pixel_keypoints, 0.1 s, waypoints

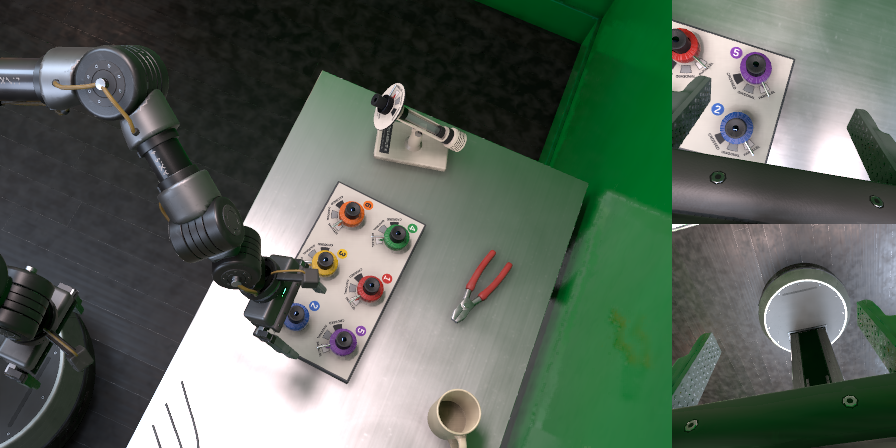R -407 173 1182, -10 37 92, -39 84 -38, 110. L -52 158 1352, 45 52 72, -37 85 -38, 110. Camera 1521, 10 -37 -92

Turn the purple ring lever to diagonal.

R199645500 L443611530467695535488625523
